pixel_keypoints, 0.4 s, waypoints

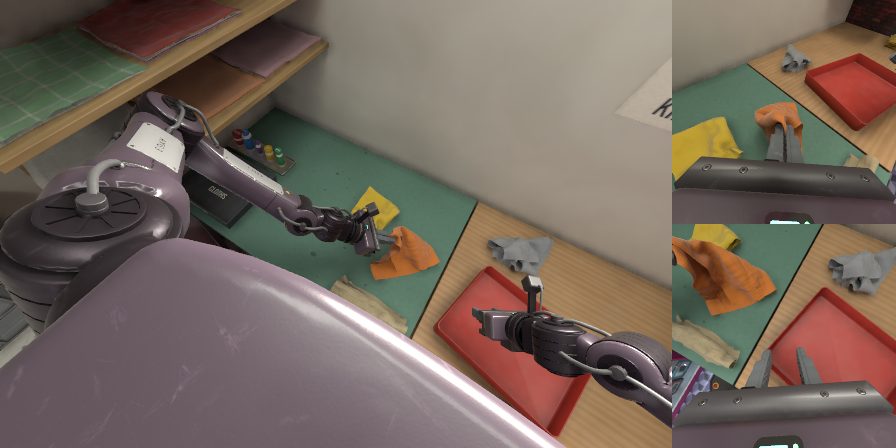R 347 205 622, 2 8 100, 100 2 -2, 35. L 150 42 750, 80 20 57, 14 86 -50, 2. Base. Head 35 59. Camera 834, 0 -51 -86

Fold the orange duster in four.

R669630535626615527649617527 L505508560537528556534515560 B500500500
